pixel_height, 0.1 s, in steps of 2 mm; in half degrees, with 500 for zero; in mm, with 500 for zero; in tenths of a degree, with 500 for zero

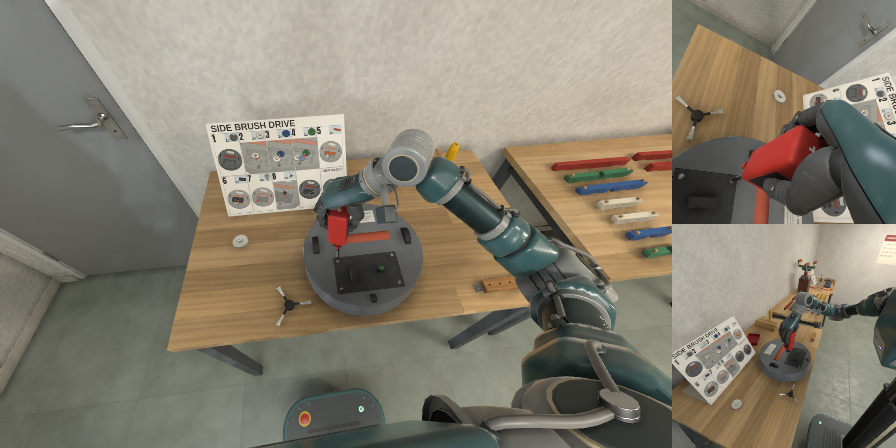R 7 460 335, -1 100 1, -97 -1 23, 35, tips 16 23 124, 22 74 126, 4 74 126, -12 63 121, -28 67 109. Base. Camera 1493, 0 81 59, 100 0 0

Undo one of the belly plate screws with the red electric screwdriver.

R338224517500500500485t503537486i498477494m500485496r500499500l500500500 B500500500
